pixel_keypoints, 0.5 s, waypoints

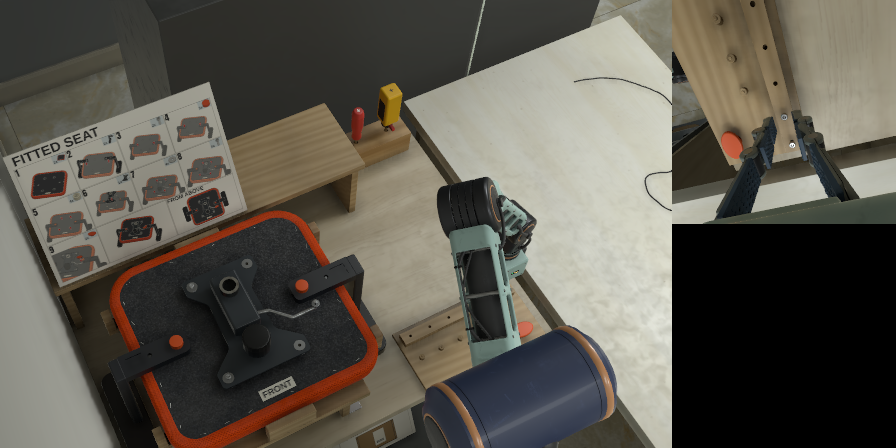R 344 146 2046, -3 54 84, -47 -75 46, 26. Base. Camera 1865, 3 -54 -84

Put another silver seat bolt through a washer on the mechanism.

R659563509655614509644590509 B500500500
